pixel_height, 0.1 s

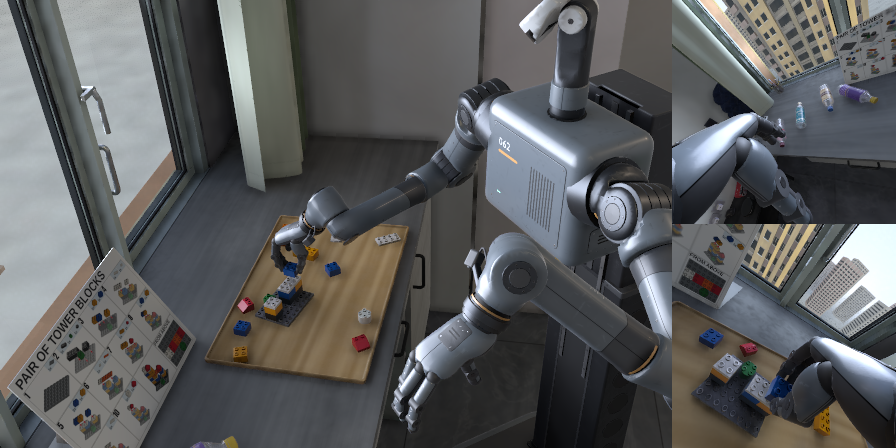R -188 1135 1444, -2 100 -1, -90 -1 45, 25, tips 17 25 123, 25 67 125, 6 67 124, -13 41 58. L 89 817 732, 0 100 0, 91 0 42, 96, tips 17 13 122, 29 -106 123, 6 -107 125, -18 -107 121. Base. Camera 1240, -4 58 82, 100 7 0

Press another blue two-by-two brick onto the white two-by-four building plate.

R291268092500502500485t504533487i499482494m500483493r500501498 L437391424 B500500500
